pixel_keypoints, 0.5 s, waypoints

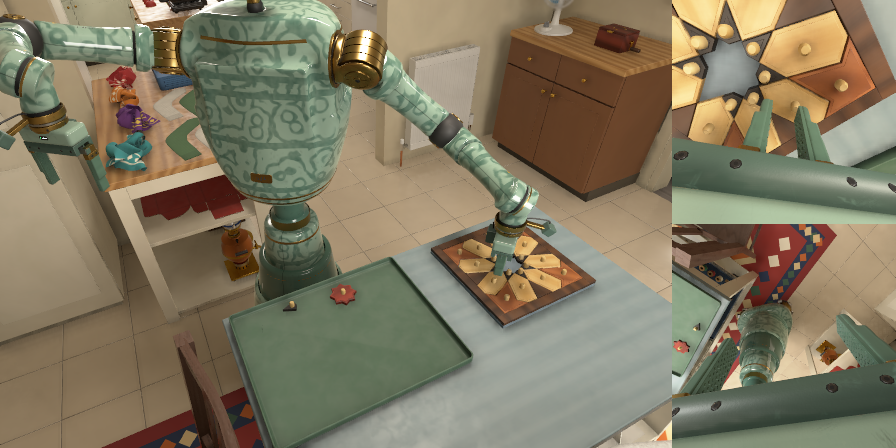R -515 -87 885, 4 78 63, -96 -13 23, 110. L 409 105 1110, 6 77 63, -45 59 -67, 26. Base. Camera 1670, -5 -77 -63

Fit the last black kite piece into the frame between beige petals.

R216351500 L601548440597614441596592446 B500500500
